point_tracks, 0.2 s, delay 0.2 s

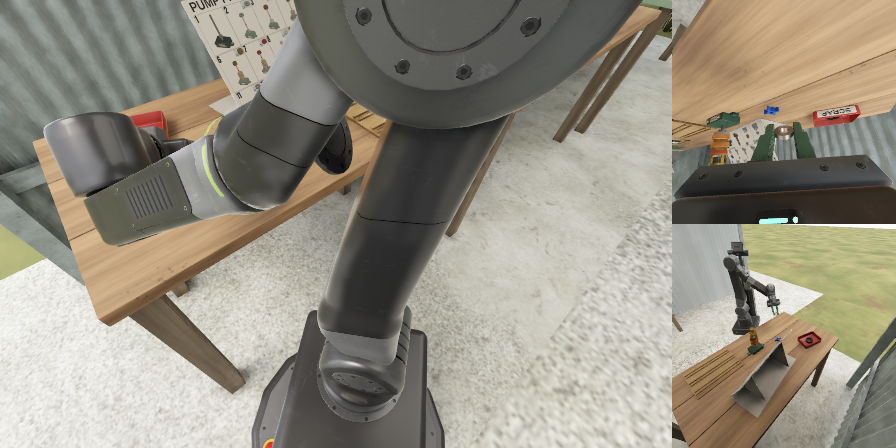R -278 -107 544, -14 -14 98, -98 14 -12, 25. Base. Head 11 51. Camera 1303, 0 -63 -78
0: (146.8, 158.2, 0.426)
1: (191.3, 160.9, 0.546)
2: (164.7, 164.0, 0.541)
base: (0.000, 0.000, 0.000)
head: (0.200, 0.891)

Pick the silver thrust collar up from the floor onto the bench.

0: (146.9, 158.1, 0.426)
1: (184.2, 161.6, 0.545)
2: (172.2, 163.0, 0.543)
base: (0.086, -0.066, 0.083)
